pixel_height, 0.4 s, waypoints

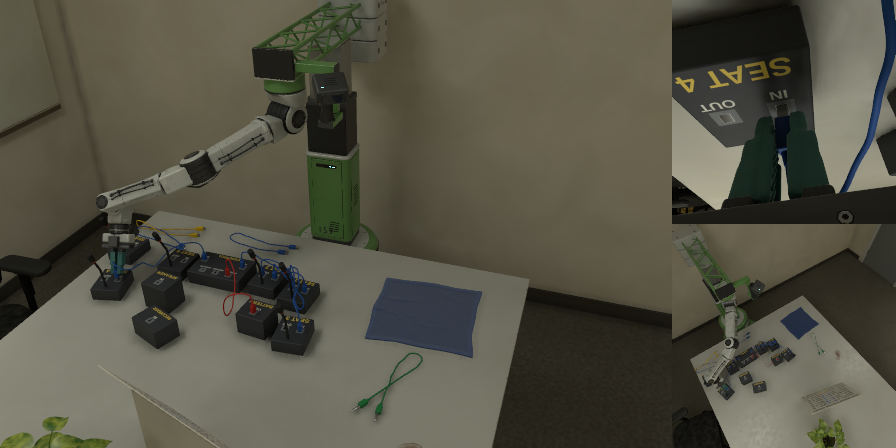R -774 1236 1797, -6 84 -54, 99 0 -12, 12. Base. Camera 1314, -2 51 86, 100 3 0

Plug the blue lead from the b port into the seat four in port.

R117271071500500500488 B500500500
